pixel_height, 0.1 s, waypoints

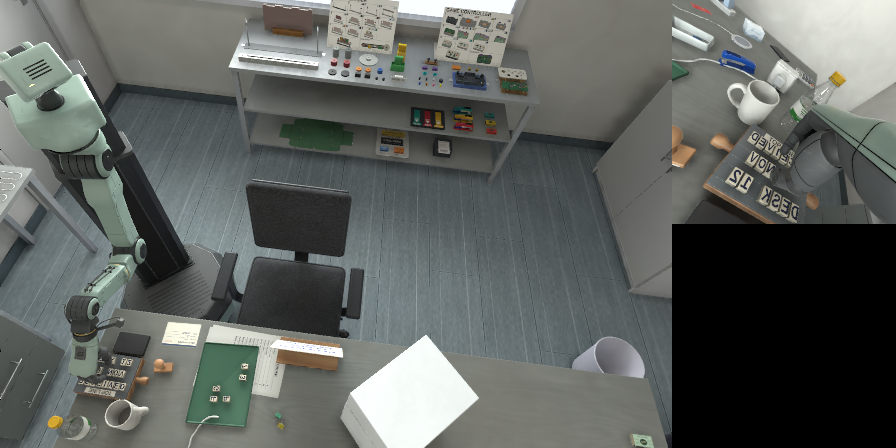R -688 1408 326, 0 100 1, -13 1 -99, 14, tips 20 33 149, 20 79 150, 8 52 89, -13 49 79. Base. Camera 1500, 4 84 55, 100 -5 0

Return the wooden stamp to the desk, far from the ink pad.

R103370084500501500501t500500500i499501501m500500500r500500500 B500500500
